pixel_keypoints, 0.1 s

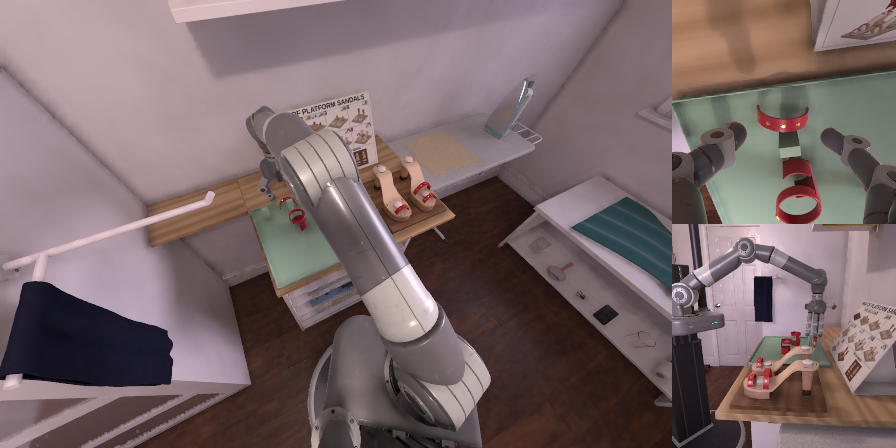R -192 -117 896, 2 57 82, 96 -23 13, 74, tips 0 -50 176, 30 124 157, 0 48 178, -30 124 157. Camera 756, 0 -57 -82

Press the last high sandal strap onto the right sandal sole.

R441417504435457503463448504t500500500i500500500m500500500r500500500
